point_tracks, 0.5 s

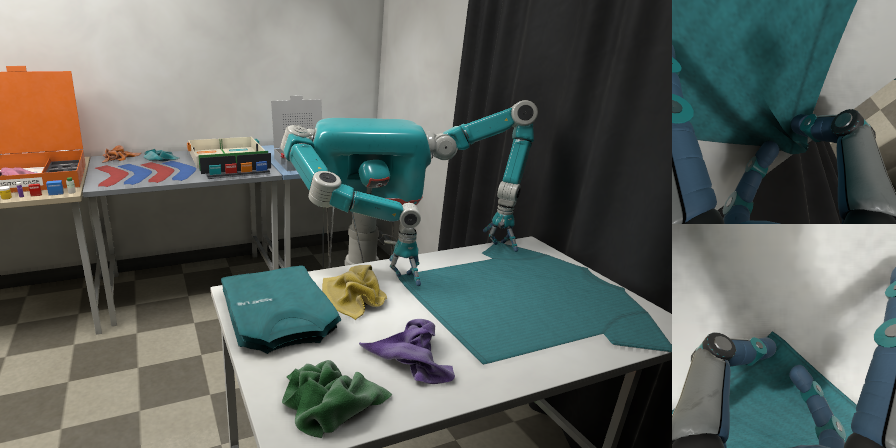R 234 170 1694, -3 92 38, 93 -12 35, 21, tips 0 -18 120, 94 0 111, 0 16 119, -94 0 111. L 648 72 1960, -4 92 39, -93 11 -35, 19, tips 0 17 120, 95 0 110, 0 -16 119, -95 0 110. Base. Camera 1615, 3 -92 -39
0: (406.1, 240.6, 1.649)
1: (397.9, 273.4, 1.687)
2: (408.4, 271.6, 1.702)
3: (0.000, -0.018, 0.120)
4: (0.094, 0.000, 0.111)
5: (0.000, 0.016, 0.119)
6: (-0.094, 0.000, 0.111)
10: (503.8, 213.0, 1.913)
11: (494.5, 241.7, 1.953)
12: (502.6, 240.5, 1.967)
13: (0.000, 0.017, 0.120)
14: (0.095, 0.000, 0.110)
15: (0.000, -0.016, 0.119)
16: (-0.095, 0.000, 0.110)
base: (0.000, 0.000, 0.000)

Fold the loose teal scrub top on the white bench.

0: (406.0, 240.8, 1.649)
1: (398.8, 273.4, 1.689)
2: (407.5, 271.9, 1.701)
3: (0.000, -0.016, 0.121)
4: (0.089, 0.000, 0.114)
5: (0.000, 0.014, 0.120)
6: (-0.089, 0.000, 0.114)
10: (503.8, 213.2, 1.913)
11: (494.7, 241.9, 1.953)
12: (502.5, 240.8, 1.967)
13: (0.000, 0.017, 0.122)
14: (0.089, 0.000, 0.114)
15: (0.000, -0.016, 0.121)
16: (-0.089, 0.000, 0.114)
